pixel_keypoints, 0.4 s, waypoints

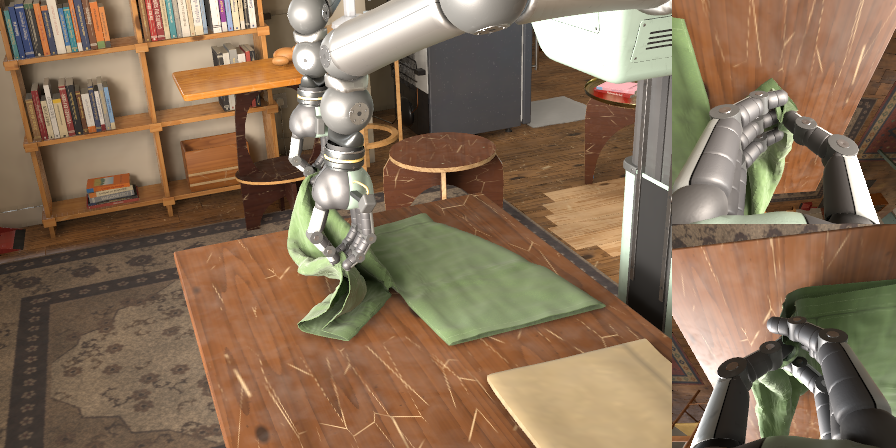R -45 -95 1625, -1 92 39, 96 -10 27, 0, tips 0 2 140, 23 -6 140, 0 17 148, -23 -4 142. L 5 48 1280, -5 93 37, -94 9 -33, 0, tips 0 7 143, 23 -6 145, 0 -11 147, -23 -6 145. Base. Camera 1509, -8 -91 -41

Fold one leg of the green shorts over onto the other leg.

R485330501478419500487419500t500517488i500499500m500475490r500497498 L530392470519506471528505470t500496498i500500499m500506498r500501500 B500500500
